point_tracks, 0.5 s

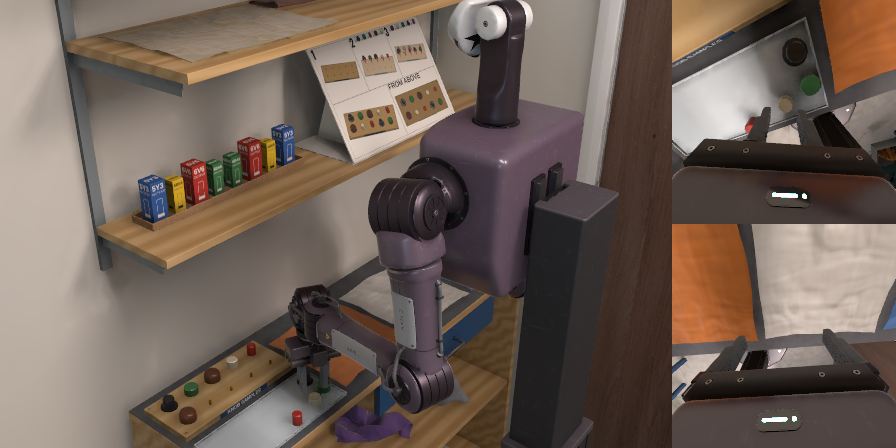R 190 156 1995, 1 89 45, 64 -35 68, 110. L -48 346 1726, 1 89 45, 93 -18 34, 37. Base. Camera 1966, -1 -89 -45
0: (412.6, 243.2, 1.941)
1: (395.7, 296.3, 1.951)
2: (425.9, 275.2, 2.039)
10: (311.6, 337.0, 1.671)
11: (325.0, 379.7, 1.735)
12: (300.2, 386.1, 1.716)
base: (0.000, 0.000, 0.000)

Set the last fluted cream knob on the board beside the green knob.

0: (412.1, 243.3, 1.941)
1: (395.3, 296.4, 1.951)
2: (425.5, 275.3, 2.039)
10: (313.0, 349.6, 1.687)
11: (326.8, 391.2, 1.751)
12: (302.2, 397.9, 1.732)
